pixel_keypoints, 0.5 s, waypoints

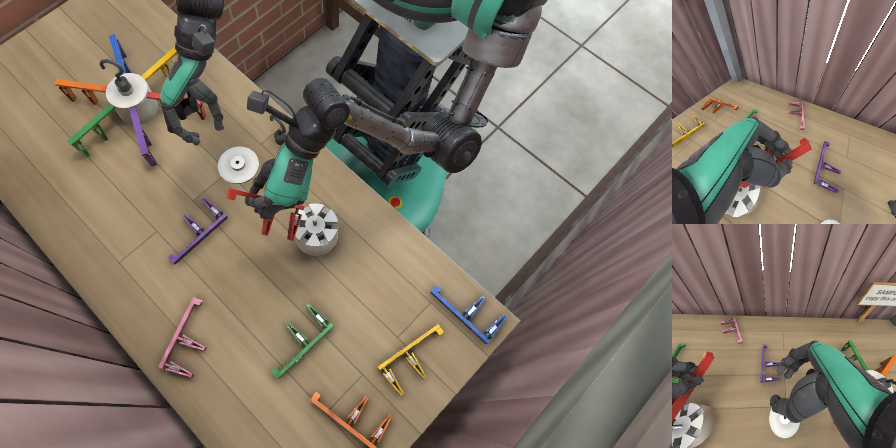R -236 -170 916, 34 64 69, -90 44 3, 32, tips 15 23 124, 24 70 125, 7 71 125, -10 40 66, -21 39 60. L -144 -54 892, -58 14 80, 3 -98 20, 3, tips 14 -42 123, 21 -59 127, 4 -61 126, -10 -40 66, -22 -39 60. Base. Camera 1023, 0 -35 -94

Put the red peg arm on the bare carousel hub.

R380353509422442459396451485t500500500i500500500m500499500r500500500l500500500 L481489485419505438423520446t502483493i499510497m500509497r500500500l501500501 B500500500
